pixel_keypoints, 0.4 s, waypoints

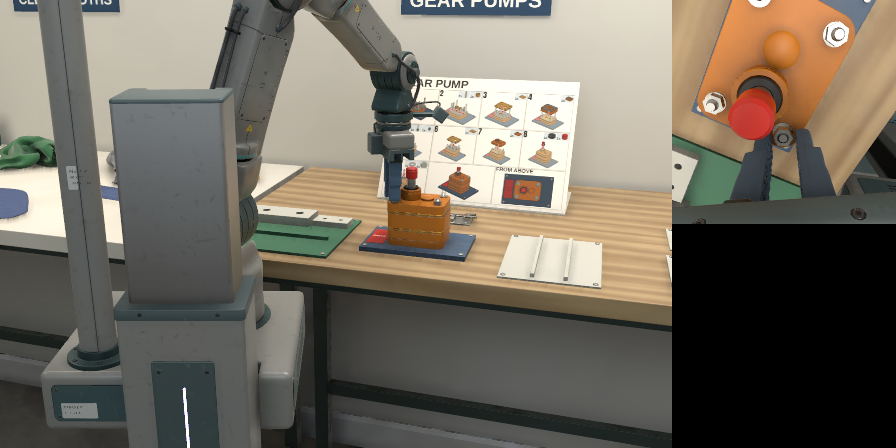R 105 -59 1436, 1 95 31, 22 30 -93, 18. Camera 492, -1 -95 -31

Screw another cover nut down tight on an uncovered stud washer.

R558357497548451489567454504
